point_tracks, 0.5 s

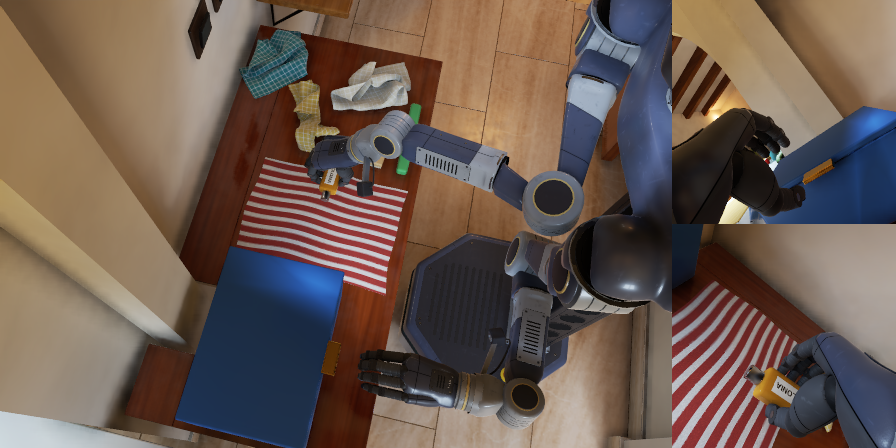R -14 -95 1265, -1 38 93, -97 -22 8, 33, tips 15 22 124, 20 69 125, 4 69 125, -13 69 121, -28 65 109. L 72 243 1016, -76 7 65, 61 42 67, 50, tips 15 -14 124, 21 -79 126, 4 -80 125, -12 -80 122, -27 -82 109. Base. Camera 1233, 2 -37 -93
0: (328.8, 150.9, 1.154)
1: (340.7, 181.2, 1.263)
2: (316.7, 175.9, 1.267)
3: (0.015, 0.022, 0.124)
4: (0.020, 0.069, 0.125)
5: (0.004, 0.069, 0.125)
6: (-0.013, 0.069, 0.121)
7: (-0.028, 0.065, 0.109)
10: (437.8, 370.9, 0.938)
11: (388.0, 370.0, 1.039)
12: (365.0, 359.2, 0.992)
13: (0.015, -0.014, 0.124)
14: (0.021, -0.079, 0.126)
15: (0.004, -0.080, 0.125)
16: (-0.012, -0.080, 0.122)
17: (-0.027, -0.082, 0.109)
base: (0.000, 0.000, 0.000)

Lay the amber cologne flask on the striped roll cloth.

0: (327.9, 195.4, 1.147)
1: (336.6, 221.1, 1.256)
2: (319.1, 217.2, 1.259)
3: (0.015, 0.043, 0.118)
4: (0.020, 0.057, 0.122)
5: (0.004, 0.063, 0.123)
6: (-0.013, 0.067, 0.121)
10: (437.8, 370.8, 0.938)
11: (388.0, 370.1, 1.039)
12: (365.0, 359.2, 0.992)
15: (0.003, -0.079, 0.125)
17: (-0.027, -0.082, 0.110)
